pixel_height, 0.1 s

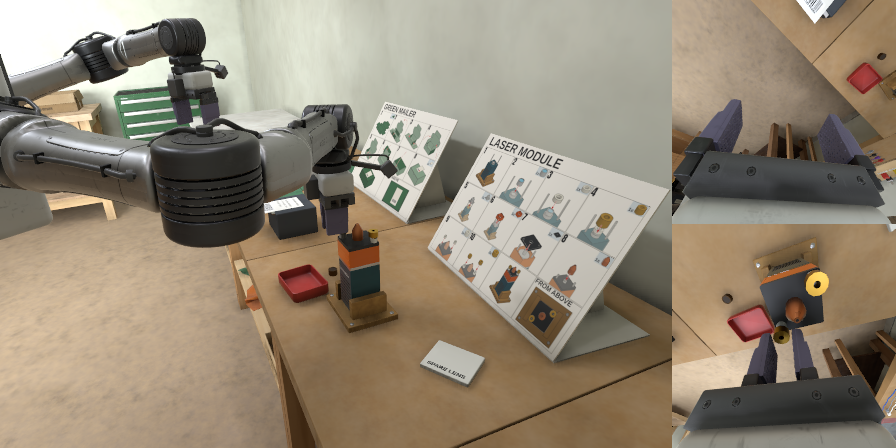R -21 315 715, 0 100 0, 26 0 -96, 22. L -324 165 999, 0 100 0, 78 0 -63, 94. Base. Camera 495, -2 40 91, 100 6 0

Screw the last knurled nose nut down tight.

R335224180500463500490 L197119330 B500500500
